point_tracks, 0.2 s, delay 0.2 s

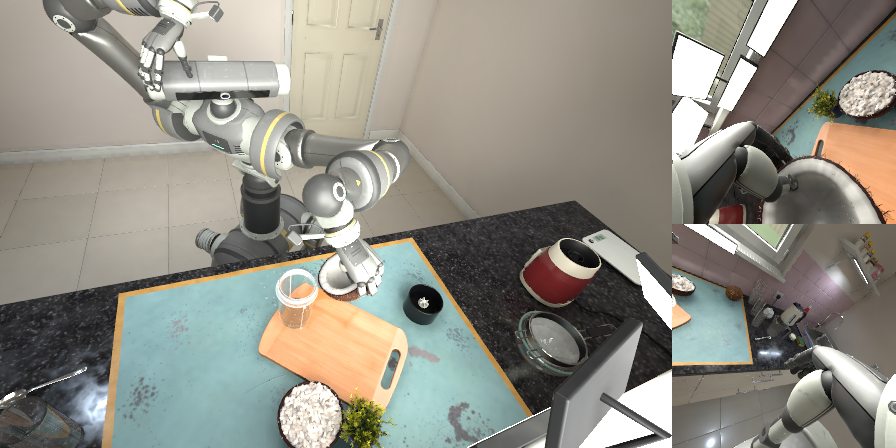R -364 -323 718, -14 70 70, -42 60 -68, 81, tips 13 -10 103, 18 89 104, 3 90 105, -11 90 102, -24 88 86. L 42 122 626, 9 59 81, -59 -62 52, 11, tips 10 -26 104, 18 -48 105, 3 -49 104, -11 -45 101, -23 -47 92. Camera 754, 14 -71 -70
0: (159.0, 17.0, 0.634)
1: (188.7, 72.6, 0.752)
2: (154.1, 85.6, 0.683)
3: (0.013, -0.010, 0.103)
4: (0.018, 0.089, 0.104)
5: (0.003, 0.090, 0.105)
6: (-0.011, 0.090, 0.102)
7: (-0.024, 0.088, 0.086)
10: (354.3, 254.3, 0.530)
11: (351.7, 279.9, 0.634)
12: (361.5, 291.2, 0.619)
13: (0.010, -0.026, 0.104)
14: (0.018, -0.048, 0.105)
15: (0.003, -0.049, 0.104)
16: (-0.011, -0.045, 0.101)
17: (-0.023, -0.047, 0.092)

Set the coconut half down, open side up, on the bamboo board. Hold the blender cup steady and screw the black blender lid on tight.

0: (159.2, 16.8, 0.634)
1: (188.8, 72.4, 0.752)
2: (154.2, 85.3, 0.683)
10: (395.5, 252.0, 0.547)
11: (377.8, 287.7, 0.636)
12: (385.8, 294.0, 0.627)
13: (0.015, -0.061, 0.086)
14: (0.016, -0.029, 0.096)
15: (0.004, -0.042, 0.101)
16: (-0.009, -0.039, 0.098)
